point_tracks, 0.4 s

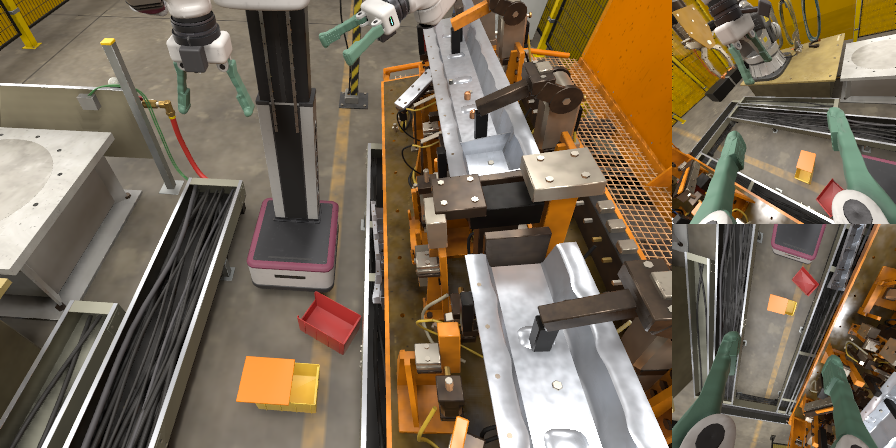R -211 -208 676, 0 65 76, 100 5 -4, 100. L 3 -353 766, -81 59 2, -42 -61 67, 100. Camera 1620, 1 -65 -76
0: (196.8, 35.5, 0.584)
1: (181.8, 103.6, 0.678)
2: (248.9, 106.5, 0.673)
10: (385.2, 10.0, 0.763)
11: (324.3, 37.7, 0.806)
12: (350.0, 55.7, 0.725)

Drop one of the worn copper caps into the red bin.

0: (196.7, 35.0, 0.585)
1: (181.7, 103.2, 0.678)
2: (248.8, 106.0, 0.673)
10: (409.2, 48.3, 0.860)
11: (368.7, 77.0, 0.813)
12: (407.2, 109.3, 0.870)
